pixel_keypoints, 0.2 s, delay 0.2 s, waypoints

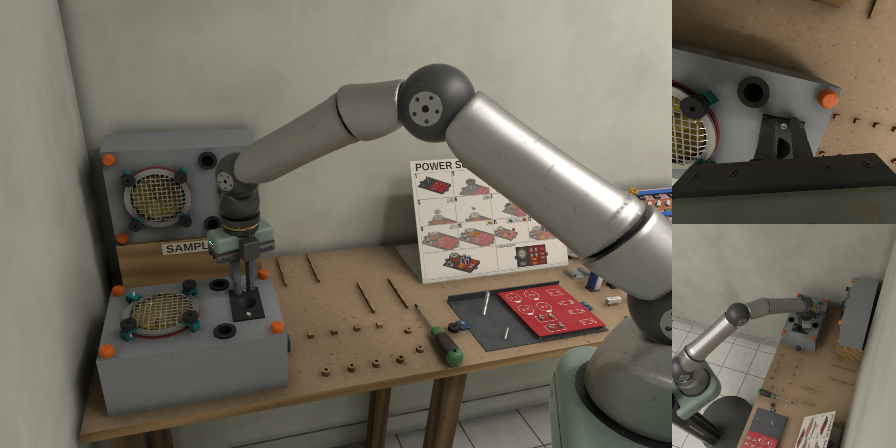R -175 115 944, -4 89 45, 83 -22 51, 16. Base. Camera 670, 4 -89 -45

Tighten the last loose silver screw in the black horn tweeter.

R405506499403591504412587495 B500500500
